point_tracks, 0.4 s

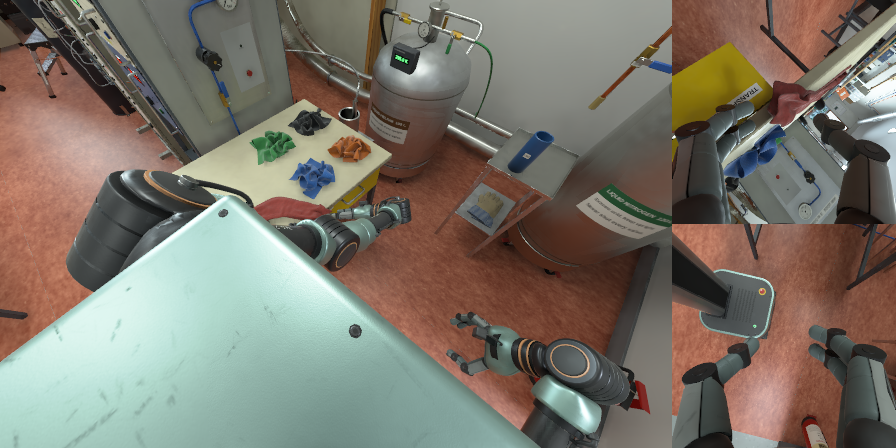R 293 279 560, -35 25 90, 43 -82 39, 55, tips 0 -36 145, 12 35 147, -12 36 147. L -2 -32 844, -86 4 52, -51 11 -85, 65, tips 0 42 146, 12 -41 146, -12 -41 146. Base. Head 40 60. Camera 1517, 0 -50 -87
0: (505.7, 350.1, 0.452)
1: (451.8, 353.5, 0.546)
2: (458.6, 322.5, 0.575)
3: (0.000, -0.036, 0.145)
4: (0.012, 0.035, 0.147)
5: (-0.012, 0.036, 0.147)
10: (364.7, 212.3, 0.782)
11: (328.3, 215.2, 0.807)
12: (340.3, 213.5, 0.880)
13: (0.000, 0.042, 0.146)
14: (0.012, -0.041, 0.146)
15: (-0.012, -0.041, 0.146)
base: (0.000, 0.000, 0.000)
head: (0.699, 1.046)

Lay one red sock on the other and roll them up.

0: (505.7, 350.1, 0.452)
1: (451.8, 353.5, 0.546)
2: (458.7, 322.4, 0.575)
4: (0.012, 0.036, 0.147)
5: (-0.012, 0.035, 0.147)
10: (364.5, 213.1, 0.786)
11: (328.2, 212.3, 0.812)
12: (340.3, 217.3, 0.884)
head: (0.698, 1.046)
